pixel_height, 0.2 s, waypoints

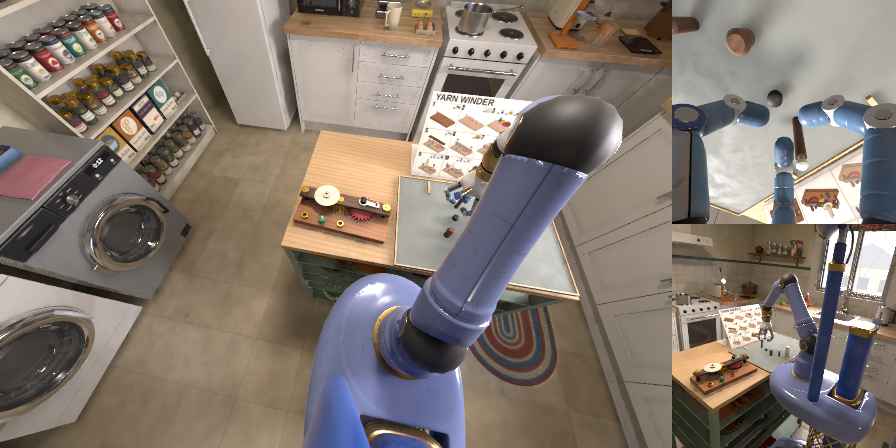R 413 617 425, -1 100 0, -5 0 100, 29, tips 0 -22 133, 19 11 133, -19 11 133. Base. Camera 712, 0 87 50, 100 0 0

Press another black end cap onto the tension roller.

R461210063500502499501t500500499i501500500m500500500
